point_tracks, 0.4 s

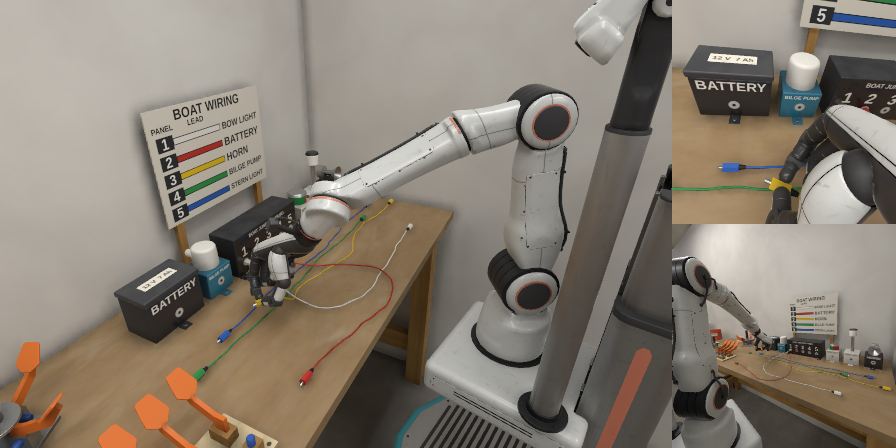R -166 180 916, -21 97 11, -63 -22 75, 0, tips 25 50 155, 26 78 157, 10 63 91, -14 59 82, -31 59 74. Base. Camera 1459, -3 -89 -46
0: (271.8, 251.5, 0.903)
1: (263.7, 304.4, 0.908)
2: (259.3, 301.1, 0.923)
3: (0.025, 0.050, 0.155)
4: (0.026, 0.078, 0.157)
5: (0.010, 0.063, 0.091)
6: (-0.014, 0.059, 0.082)
7: (-0.031, 0.059, 0.074)
base: (0.000, 0.000, 0.000)

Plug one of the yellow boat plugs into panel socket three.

0: (284.4, 229.1, 0.955)
1: (272.8, 278.3, 0.962)
2: (271.0, 275.4, 0.980)
3: (0.025, 0.061, 0.150)
4: (0.028, 0.068, 0.151)
5: (0.010, 0.064, 0.089)
6: (-0.015, 0.061, 0.080)
7: (-0.031, 0.059, 0.073)
